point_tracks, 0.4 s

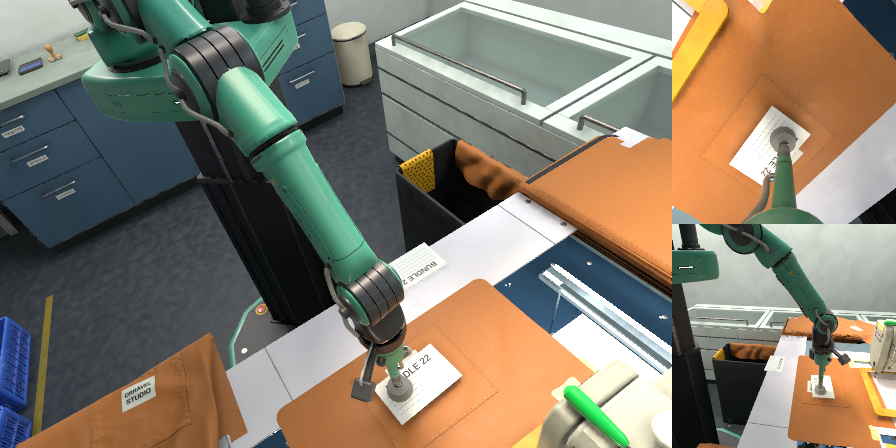R 105 275 730, 23 70 68, -94 -2 34, 0. Camera 725, -20 -69 -69
0: (387.7, 352.8, 0.649)
1: (404.6, 390.0, 0.727)
2: (392.6, 388.2, 0.734)

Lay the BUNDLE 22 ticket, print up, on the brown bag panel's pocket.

0: (387.8, 352.3, 0.651)
1: (404.5, 389.4, 0.729)
2: (392.6, 387.7, 0.736)
